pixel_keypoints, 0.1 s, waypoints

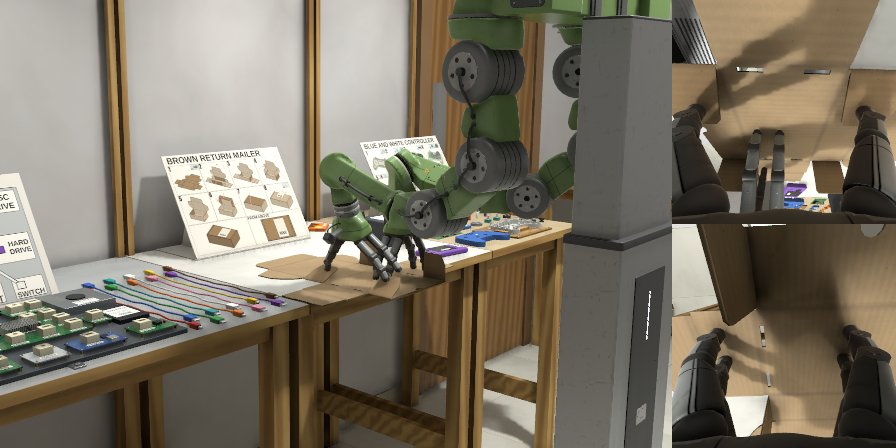R 160 114 2052, -1 98 19, -67 13 -73, 126, tips 19 -74 147, 18 74 147, -18 74 147, -18 -74 147. L 56 109 1970, 20 90 39, -75 -12 65, 126, tips 19 86 141, 18 -90 137, -18 -101 130, -18 101 131. Base. Camera 500, 0 -98 -18

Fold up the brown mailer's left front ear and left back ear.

R565500500580564499547580502t500504502i500498500m500498500r500503501 L514508504501568504548584504t499499499i500502501m500501500r500500500 B500500500
